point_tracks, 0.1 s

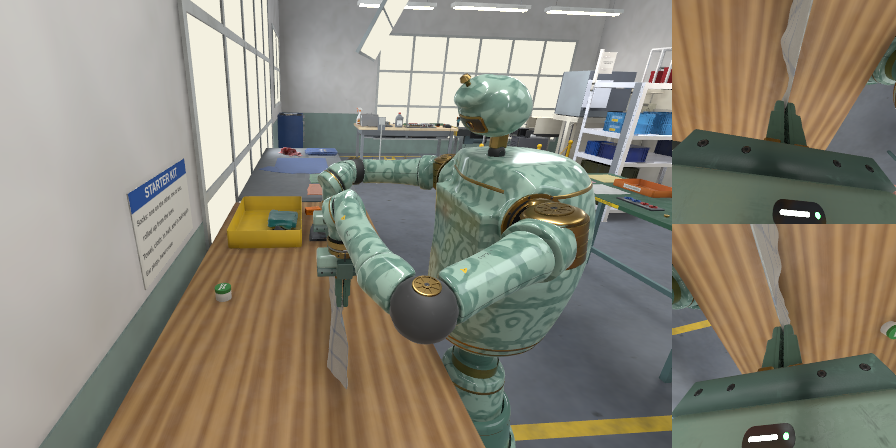R -9 83 1023, -3 94 35, -100 0 -8, 3. L 14 170 806, -2 93 36, 100 -1 8, 3. Base. Camera 1518, 2 -93 -36
0: (332.9, 212.0, 0.981)
1: (335.9, 252.2, 1.024)
2: (327.9, 252.3, 1.022)
10: (342.4, 250.3, 0.762)
11: (346.3, 299.0, 0.806)
12: (336.0, 299.3, 0.805)
base: (0.000, 0.000, 0.000)

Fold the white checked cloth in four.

0: (332.8, 212.1, 0.981)
1: (336.2, 252.2, 1.024)
2: (327.3, 252.3, 1.022)
10: (342.2, 250.5, 0.762)
11: (346.7, 299.3, 0.806)
12: (335.1, 299.6, 0.804)
